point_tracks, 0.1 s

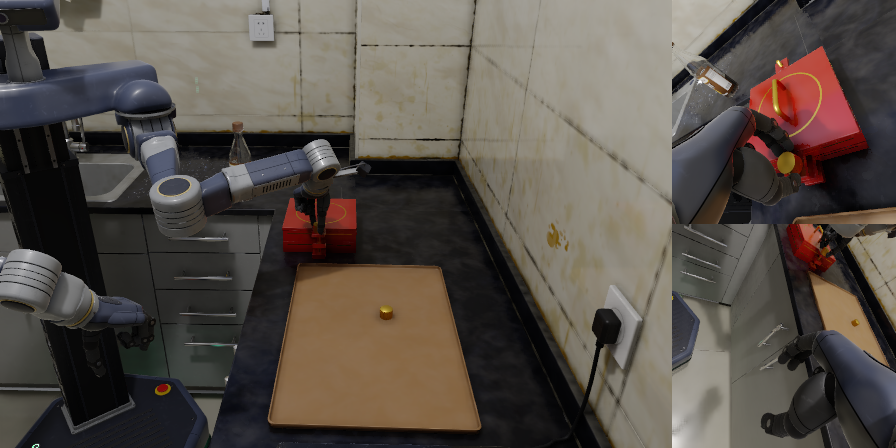R -352 213 897, -1 89 45, 54 -38 75, 63, tips 15 8 124, 24 85 125, 7 85 125, -10 40 66, -21 39 60. L -42 1 1330, 0 89 46, 22 45 -87, 27, tips 15 -26 125, 23 -68 126, 6 -68 125, -10 -40 66, -22 -39 59. Base. Camera 684, 0 -89 -45
0: (106.5, 291.9, 0.843)
1: (97.9, 367.7, 0.866)
2: (140.4, 339.6, 0.928)
3: (0.015, 0.008, 0.124)
4: (0.024, 0.085, 0.125)
5: (0.007, 0.085, 0.125)
6: (-0.010, 0.040, 0.066)
7: (-0.021, 0.039, 0.060)
10: (317.0, 177.5, 1.275)
11: (319.7, 227.8, 1.309)
12: (316.0, 219.1, 1.351)
13: (0.015, -0.026, 0.125)
14: (0.023, -0.068, 0.126)
15: (0.006, -0.068, 0.125)
16: (-0.010, -0.040, 0.066)
17: (-0.022, -0.039, 0.059)
base: (0.000, 0.000, 0.000)

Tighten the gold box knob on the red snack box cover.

0: (106.6, 291.7, 0.843)
1: (98.0, 367.4, 0.866)
2: (140.4, 339.4, 0.928)
10: (317.3, 177.3, 1.276)
11: (321.5, 227.4, 1.311)
12: (313.9, 219.3, 1.349)
16: (-0.010, -0.040, 0.065)
17: (-0.022, -0.039, 0.060)
